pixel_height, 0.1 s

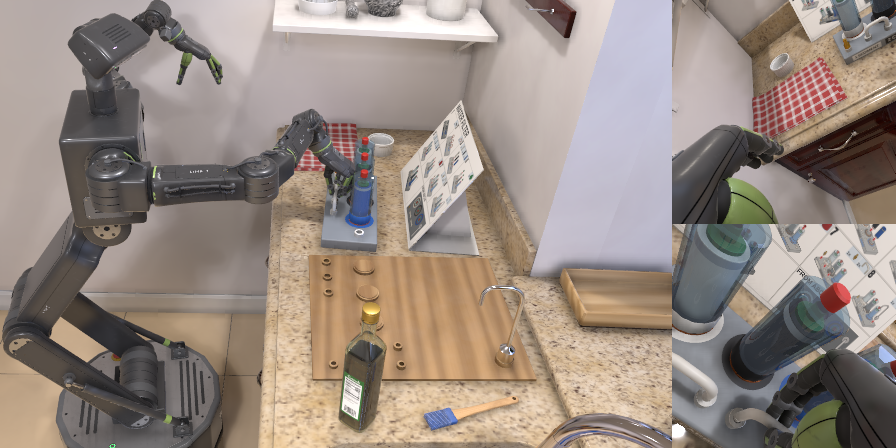R 66 936 1512, -7 100 -6, 100 7 -4, 5, tips 16 34 124, 24 53 125, 7 53 125, -10 42 56, -22 42 51. L -367 771 1842, 0 100 -1, -97 0 -23, 96, tips 15 12 123, 21 -106 124, 4 -106 125, -13 -107 122, -28 -104 102. Base. Camera 1022, 4 57 82, 100 -7 0

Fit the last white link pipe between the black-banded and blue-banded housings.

R336192082500500500495t501519494i497490495m498491496r500500500l500500500 L198080250 B500500500
